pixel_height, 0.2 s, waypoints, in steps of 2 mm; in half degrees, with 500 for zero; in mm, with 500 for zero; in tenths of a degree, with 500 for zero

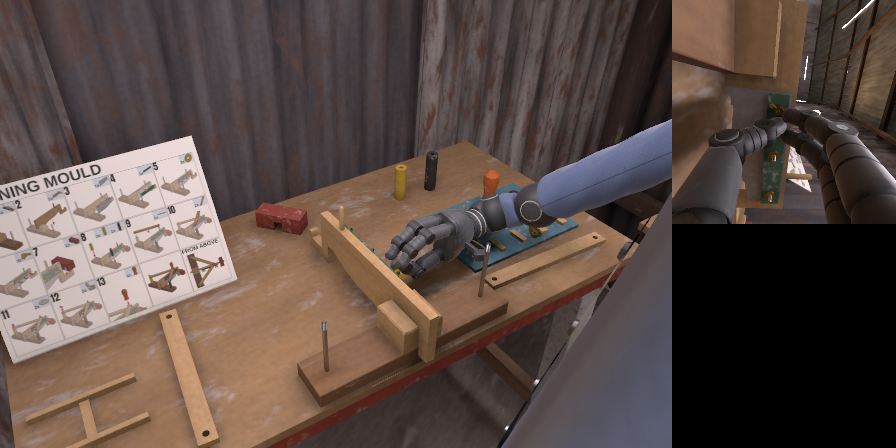R 100 676 810, -80 -4 -60, 6 -100 -1, 0, tips 0 -8 176, 15 8 178, -15 6 176. Base. Camera 1593, -2 59 81, 100 3 0

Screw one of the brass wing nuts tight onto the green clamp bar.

R398259458t500504499i500494497m500498499 B500500500
